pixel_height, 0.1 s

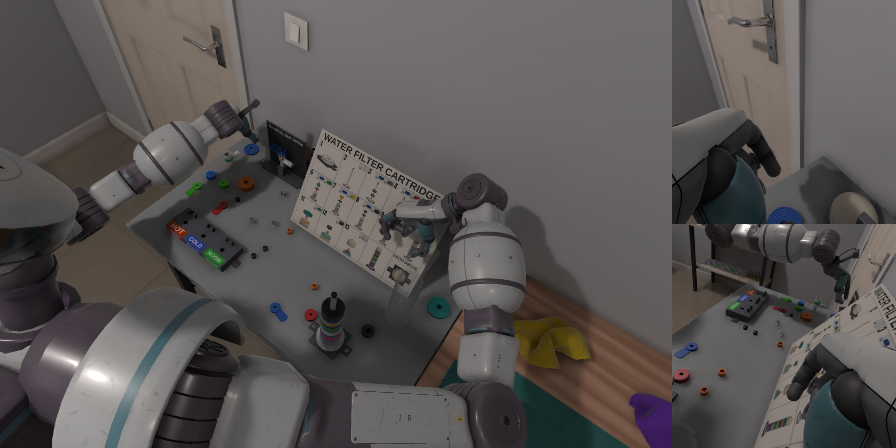R 204 888 591, -17 96 -22, -79 0 62, 37, tips 22 18 143, 23 98 144, 9 54 92. L -248 967 1087, 37 89 27, 58 0 -81, 34, tips 23 -21 139, 23 -95 140, 9 -55 93. Base. Camera 1063, 4 81 59, 100 -4 0

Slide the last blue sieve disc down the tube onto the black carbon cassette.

R399244175500500500501t500500500i500499500m500500499 L249134081497505504501t500500500i500500500m500500500 B500500500
